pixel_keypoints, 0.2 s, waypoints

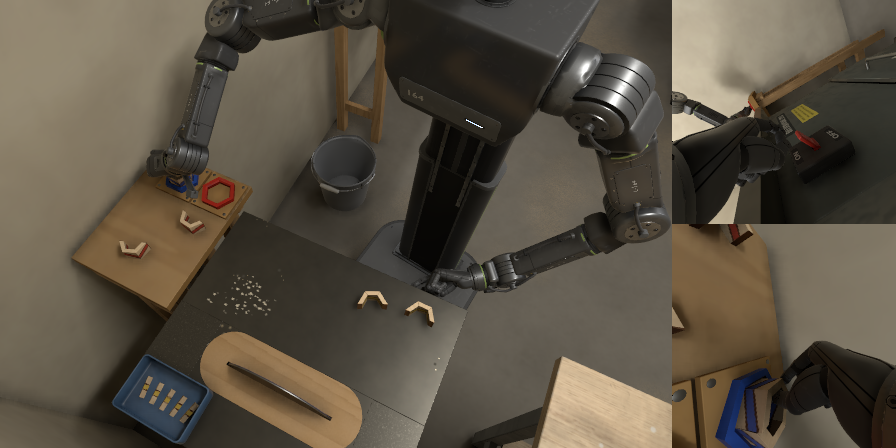R -416 -128 1156, -3 -1 100, -100 4 -3, 0, tips 13 31 104, 13 47 105, 6 38 53, -9 35 47, -18 35 43. L 217 186 1103, -66 75 -10, 72 59 -35, 0, tips 28 -65 79, 24 -92 102, 4 -33 53, -8 -31 49, -19 -31 46. Base. Camera 1878, -2 -49 -87

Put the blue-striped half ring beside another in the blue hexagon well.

R317415501t501512496i502488495m500500500r500500500l500500500 L621558500t500499500i500500500m500500500r500499500l501501500 B500500500
